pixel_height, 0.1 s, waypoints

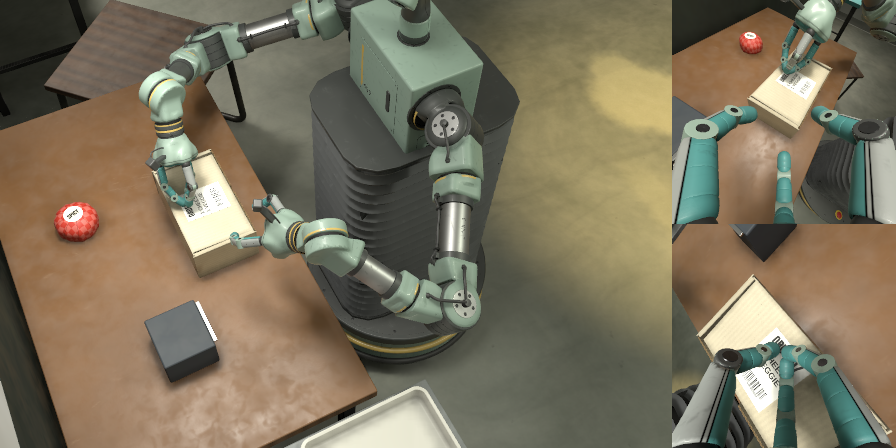R -333 1438 1030, 12 83 -54, -65 48 59, 6, tips 0 -14 146, 4 3 147, -9 10 147. L -165 1346 892, -62 59 51, 17 -54 83, 70, tips 0 43 147, 37 -21 146, -37 -21 147. Base. Camera 1553, 0 83 56, 100 0 0

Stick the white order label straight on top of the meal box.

R182196099500500500494t500513493i482490486m517490487 L257235219497500500501t500500500i500500500m500500500 B500500500
